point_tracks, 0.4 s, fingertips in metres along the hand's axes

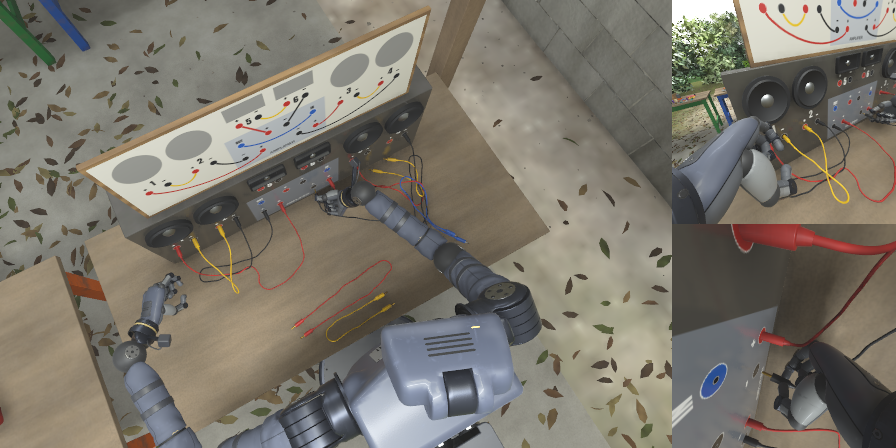R -67 -78 1378, -94 8 34, 35 11 93, 0, tips 18 36 106, 19 56 108, 6 44 63, -10 42 56, -22 42 51. L -418 180 1148, 44 -15 89, 26 96 4, 12, tips 17 -28 106, 17 -66 108, 7 -44 74, -10 -40 66, -21 -39 60. Base. Camera 1355, 0 -29 -96
0: (349.0, 195.8, 1.338)
1: (313.4, 199.0, 1.369)
2: (315.8, 199.9, 1.388)
3 thumb: (0.018, 0.036, 0.106)
4 index: (0.019, 0.056, 0.108)
5 middle: (0.006, 0.044, 0.063)
6 ring: (-0.010, 0.042, 0.056)
7 little: (-0.022, 0.042, 0.051)
10: (147.0, 302.3, 1.042)
11: (185.1, 293.9, 1.149)
12: (181.9, 282.9, 1.148)
13 thumb: (0.017, -0.028, 0.106)
14 index: (0.017, -0.066, 0.108)
15 middle: (0.007, -0.044, 0.074)
16 ring: (-0.010, -0.040, 0.066)
17 little: (-0.021, -0.039, 0.060)
base: (0.000, 0.000, 0.000)

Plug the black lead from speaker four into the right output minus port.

0: (347.8, 193.0, 1.340)
1: (312.2, 196.1, 1.371)
2: (314.6, 197.1, 1.389)
3 thumb: (0.022, 0.061, 0.088)
4 index: (0.025, 0.031, 0.089)
10: (147.2, 302.2, 1.042)
11: (185.2, 293.8, 1.149)
12: (182.0, 282.8, 1.148)
13 thumb: (0.017, -0.028, 0.107)
17 little: (-0.021, -0.039, 0.059)
